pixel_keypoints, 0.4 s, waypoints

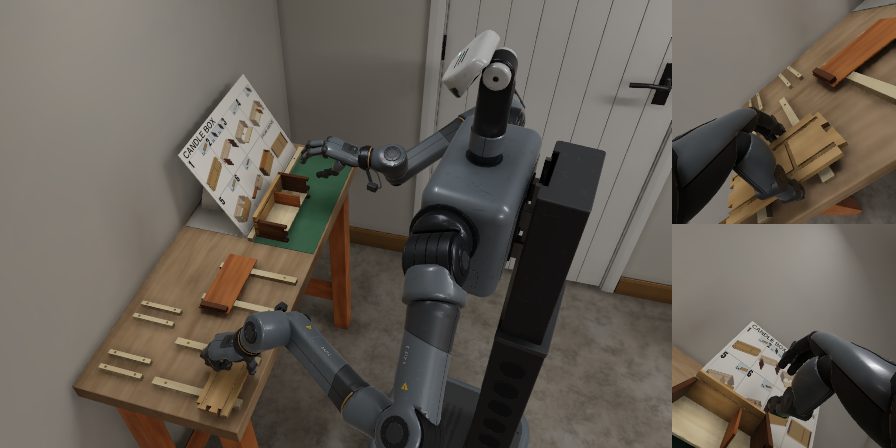R -61 -157 1570, -71 33 62, -65 -65 -40, 44, tips 17 17 124, 26 77 124, 6 77 124, -13 40 66. L -230 315 1303, 2 71 70, 96 19 -22, 70, tips 16 -4 124, 27 -89 125, 6 -90 125, -13 -41 58. Base. Camera 1162, -3 -72 -70

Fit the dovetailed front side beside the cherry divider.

R504416455477452456463432454t500500500i500500500m500500500r500500500 L385621476413674479381665478t504462495i499520499m500520497r500499498 B500500500
